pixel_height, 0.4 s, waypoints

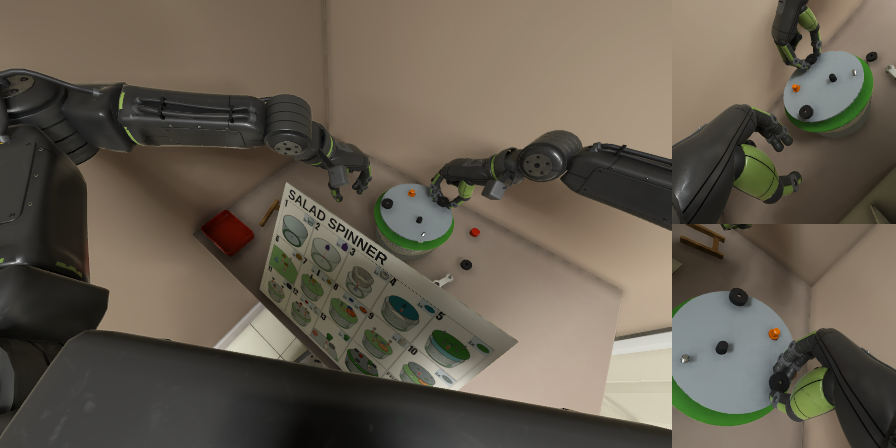R 261 463 379, 0 100 -1, -63 1 78, 18, tips 14 31 124, 24 64 125, 6 64 125, -10 41 57, -21 40 52. L 27 408 358, 0 100 1, -83 1 -56, 34, tips 15 -23 124, 23 -71 125, 6 -71 125, -10 -40 66, -21 -39 60. Base. Head 9 56. Camera 603, 0 83 56, 100 0 0

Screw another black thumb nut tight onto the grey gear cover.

R443199140500567500485t502513496i499494498m500494497r499501499l500502498 L348191196500500500501t501500500m500500500l500500500 B500500500
